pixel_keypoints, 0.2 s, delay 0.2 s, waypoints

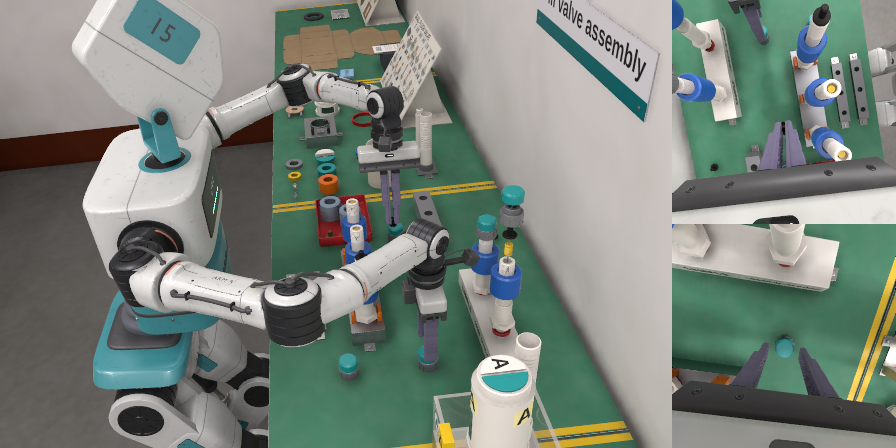R 182 236 1263, 9 81 58, 8 57 -82, 56. L 126 -15 1418, 9 92 39, -100 9 2, 6. Base. Camera 994, -8 -82 -57

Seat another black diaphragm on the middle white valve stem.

R589608500 L525397453524478454534476454
